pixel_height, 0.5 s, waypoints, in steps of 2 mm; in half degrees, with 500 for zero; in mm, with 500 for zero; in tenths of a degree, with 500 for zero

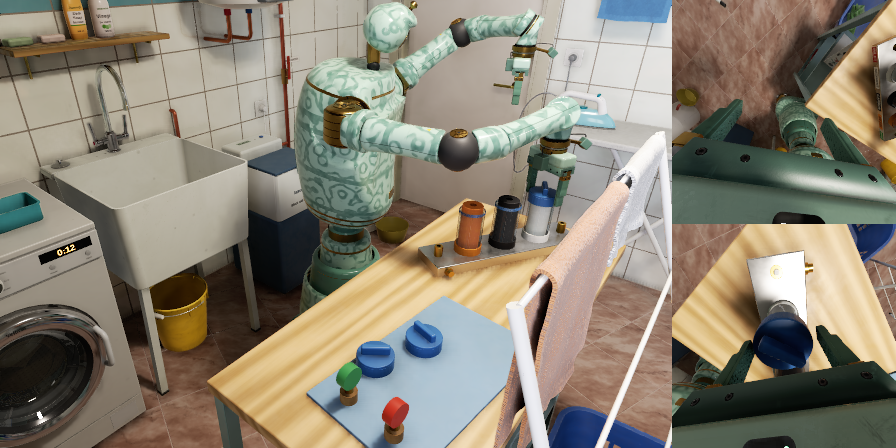R 537 531 1140, 1 100 0, 40 -1 -92, 86. L 567 371 1533, 0 100 0, -35 0 -94, 110. Base. Camera 1539, 0 47 88, 100 1 0

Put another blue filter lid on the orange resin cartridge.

R547174531 L515095584 B500500500
